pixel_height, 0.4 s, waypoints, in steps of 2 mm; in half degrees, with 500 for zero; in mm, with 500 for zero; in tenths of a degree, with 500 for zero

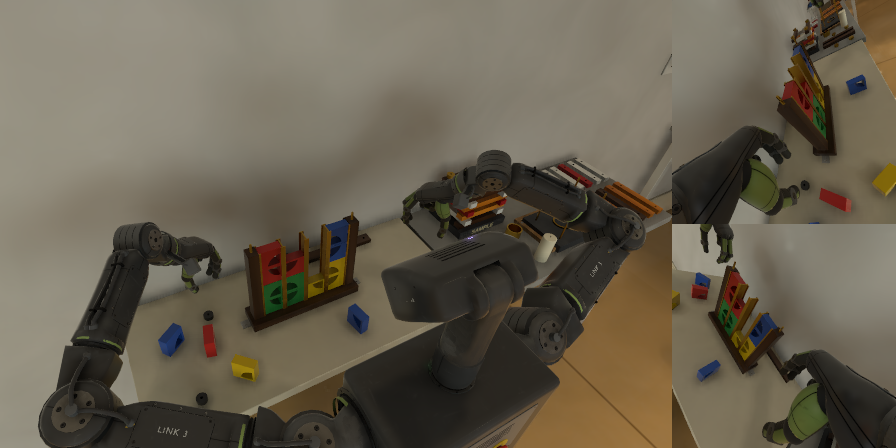R 243 684 794, -1 100 1, -81 -2 58, 70, tips 15 4 125, 24 89 126, 6 89 126, -10 40 66, -21 39 60. L -252 756 663, 2 100 1, -49 2 -87, 38, tips 15 -20 124, 24 -73 126, 6 -73 126, -10 -40 66, -22 -39 59. Base. Camera 1736, 3 66 75, 100 -5 0

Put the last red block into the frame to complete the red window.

R423224526500500500501t500500500i500500500m500500500r500500500l500500500 L201305458499556501500t501501500i500500500m500500500r500500500l501500500 B500500500
